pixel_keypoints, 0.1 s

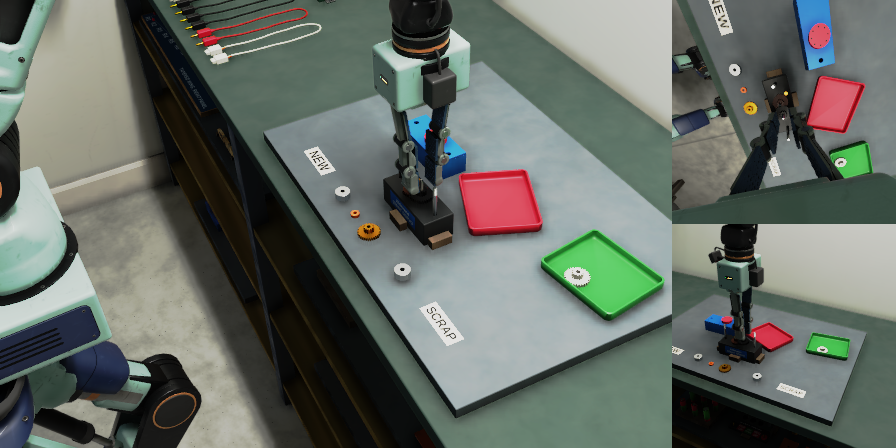R 108 -65 1050, 8 74 67, 89 -35 28, 21. Base. Camera 761, -7 -74 -67

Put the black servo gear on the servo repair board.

R583314508570441507597425507 B500500500
